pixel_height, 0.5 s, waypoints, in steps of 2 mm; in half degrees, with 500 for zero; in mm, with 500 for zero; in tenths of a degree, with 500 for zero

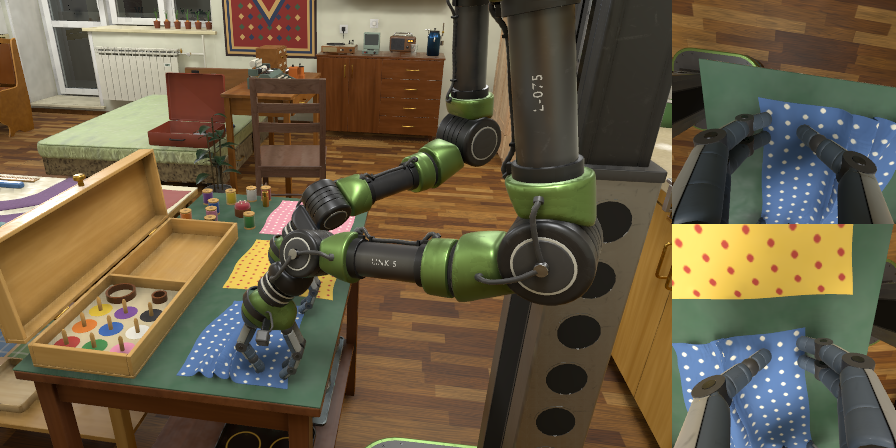R -82 587 886, 1 100 0, 99 -1 -14, 27, tips 0 -23 145, 12 22 147, -12 22 147. L -102 589 692, 1 100 0, -99 1 11, 27, tips 0 23 145, 12 -22 147, -12 -22 147. Base. Camera 1371, 1 42 91, 100 -1 0

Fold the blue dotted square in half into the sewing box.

R289305387500501500501t500500500i500500500m500500500 L270368387500502500499t500500500i500500500m500500500
